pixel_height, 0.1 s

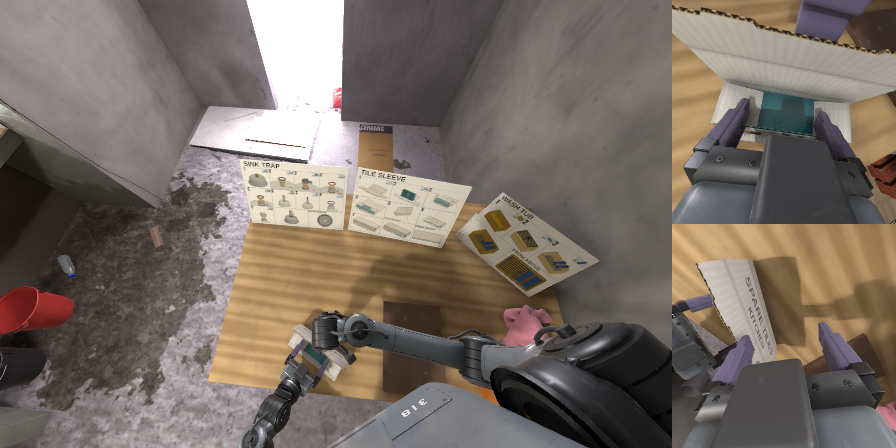R -24 841 -7, 0 100 1, 56 -1 83, 94. L -80 932 -80, 42 66 62, 83 0 -56, 94. Base. Camera 989, 0 91 41, 100 0 0

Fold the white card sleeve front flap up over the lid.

R324336143500500500501 L312353052498500500501 B500500500
